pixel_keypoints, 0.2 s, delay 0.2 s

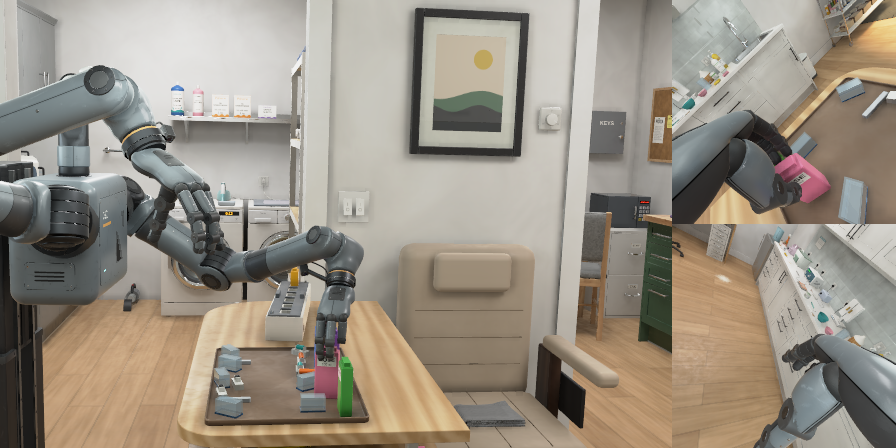R -226 22 1056, -3 99 14, 86 9 -51, 96, tips 17 -13 122, 29 106 123, 6 107 125, -18 107 121. L -19 265 1499, -4 99 10, 11 -10 99, 34, tips 17 -21 123, 26 -72 125, 6 -72 124, -13 -40 66. Base. Camera 1424, 3 -99 -13

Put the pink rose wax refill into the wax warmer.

R348399500t500500500 L492605501492684499488693503t500500500i500500500m500501500r500500500 B500500500
